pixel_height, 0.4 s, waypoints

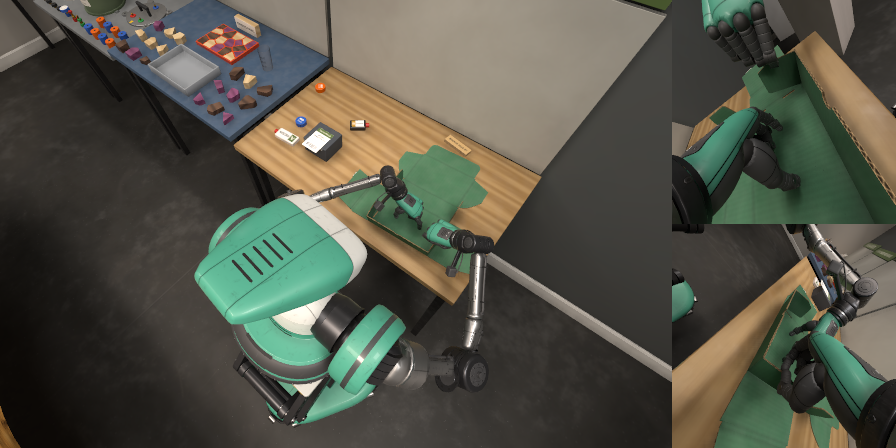R 291 1048 500, 14 96 23, -80 -3 60, 0, tips 16 41 104, 19 51 107, 6 45 64, -10 43 57, -22 42 52. L 220 1108 614, 1 100 1, -86 0 50, 53, tips 11 -2 124, 14 -95 126, 6 -44 73, -10 -41 65, -21 -39 58. Base. Camera 1124, -3 88 48, 100 4 0

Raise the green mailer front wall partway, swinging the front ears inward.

R436239060494502502500t504515492i503485489m500500499r500501499l500500499 L405223000498500501503t504503500i501500500m500500500r500500500l501500499 B500500500
